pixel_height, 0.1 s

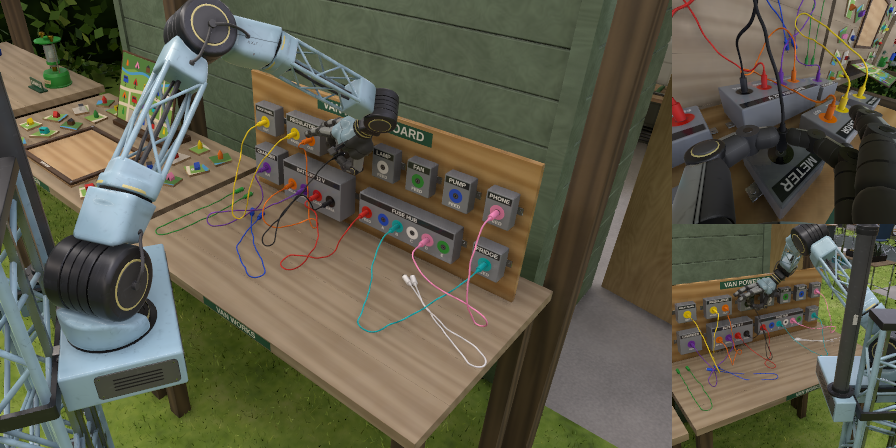R 7 720 1462, -38 72 58, -56 -68 48, 6, tips 0 -18 158, 30 94 177, 0 12 161, -30 93 177. Base. Camera 985, 0 54 84, 100 -1 0

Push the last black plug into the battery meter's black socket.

R336155264500500500494t500511495i500499500m500482489r500499500 B500500500
